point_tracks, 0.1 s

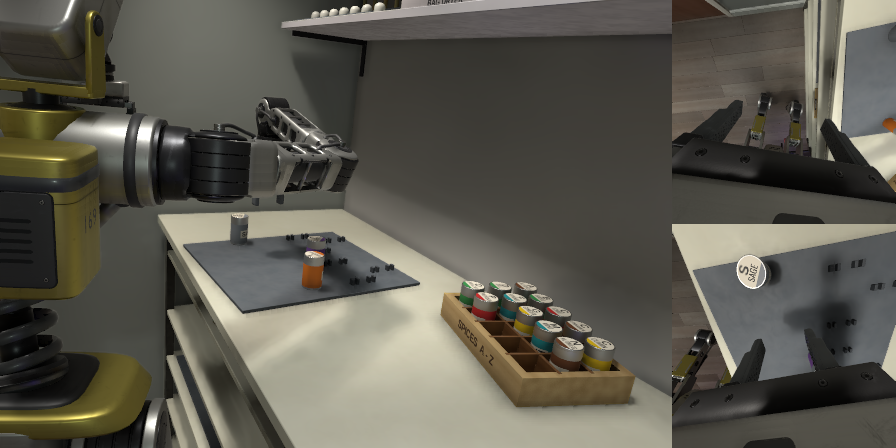R -163 -59 1243, -10 96 27, 81 -8 59, 56. L -473 -163 1029, -10 96 27, 99 6 16, 110. Base. Camera 444, 10 -96 -27
0: (270.4, 148.6, 1.211)
1: (252.8, 199.3, 1.220)
2: (280.8, 197.7, 1.265)
10: (95.1, 78.7, 0.996)
11: (131.0, 143.7, 1.040)
12: (61.8, 138.3, 1.019)
base: (0.000, 0.000, 0.000)

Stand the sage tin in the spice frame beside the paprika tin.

0: (253.0, 149.8, 1.246)
1: (237.0, 199.4, 1.253)
2: (262.7, 196.9, 1.304)
10: (95.0, 78.7, 0.996)
11: (131.0, 143.7, 1.040)
12: (61.7, 138.4, 1.019)
